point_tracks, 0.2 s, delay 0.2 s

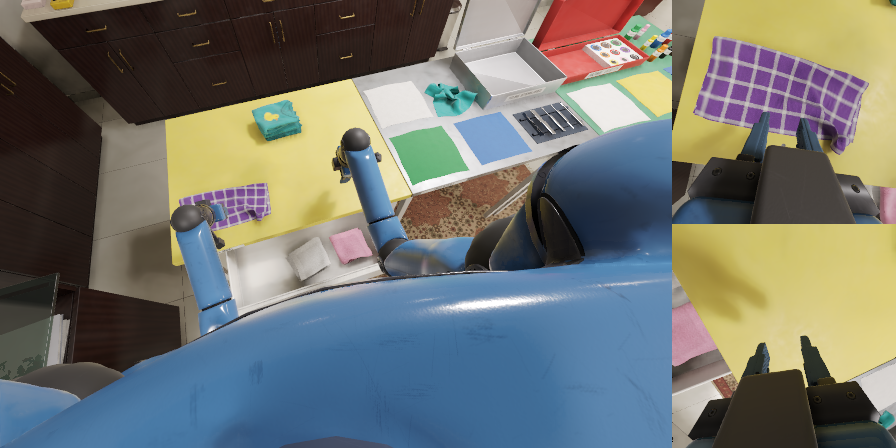R 22 -178 874, -13 16 98, -23 -96 13, 46. L -394 -35 826, -16 -11 98, 95 -28 12, 40. Base. Camera 1637, 0 -42 -91
0: (347.4, 158.0, 0.757)
1: (343.4, 181.1, 0.870)
2: (339.0, 163.5, 0.879)
10: (203.6, 215.4, 0.709)
11: (225.7, 210.0, 0.830)
12: (207.4, 215.0, 0.823)
base: (0.000, 0.000, 0.000)

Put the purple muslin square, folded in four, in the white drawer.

0: (349.5, 148.3, 0.771)
1: (347.7, 172.2, 0.884)
2: (339.4, 157.2, 0.891)
10: (204.5, 217.6, 0.710)
11: (226.1, 211.3, 0.831)
12: (207.9, 216.2, 0.823)
